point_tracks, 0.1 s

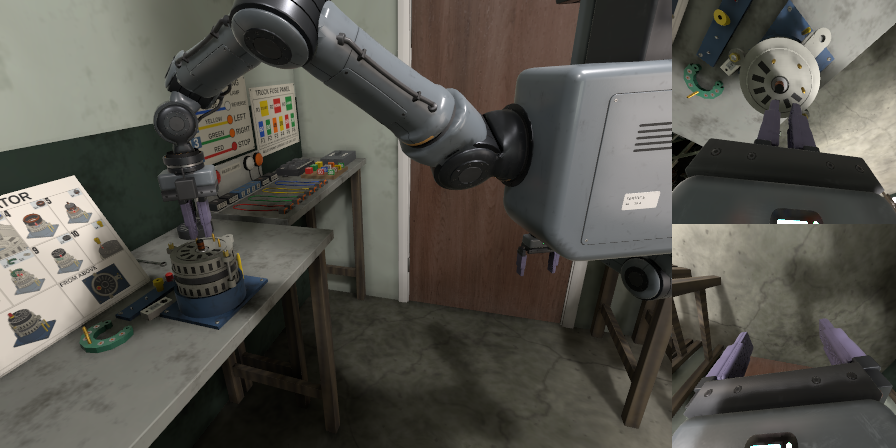R 657 150 1213, 7 92 38, -100 8 -3, 94. L -267 12 727, 7 92 39, 98 -14 16, 16. Base. Camera 1288, -7 -92 -38
0: (540.2, 235.4, 1.168)
1: (551.9, 267.1, 1.215)
2: (517.9, 270.1, 1.212)
10: (186.0, 169.9, 0.681)
11: (209.2, 228.0, 0.730)
12: (190.1, 230.6, 0.724)
base: (0.000, 0.000, 0.000)

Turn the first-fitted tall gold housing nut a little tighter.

0: (540.2, 235.3, 1.168)
1: (551.9, 267.0, 1.215)
2: (517.9, 270.0, 1.212)
10: (167.0, 169.3, 0.699)
11: (190.4, 226.0, 0.749)
12: (171.3, 229.1, 0.740)
